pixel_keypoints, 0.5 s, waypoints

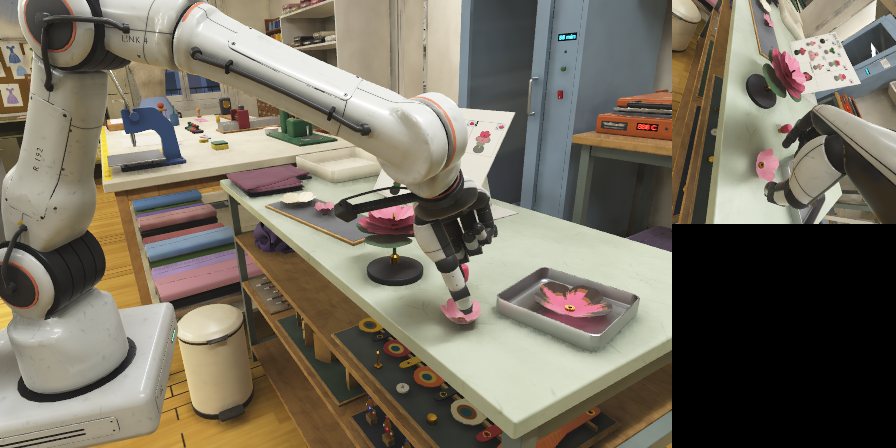R 192 93 678, 39 88 27, 16 -36 92, 47, tips 22 19 177, 22 112 178, 9 62 105, -15 57 94, -30 55 84. Base. Camera 398, -6 -94 -34

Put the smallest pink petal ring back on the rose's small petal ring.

R596492504623609507620580500t499500500i500501500m499500500r501500500l500500500 B500500500
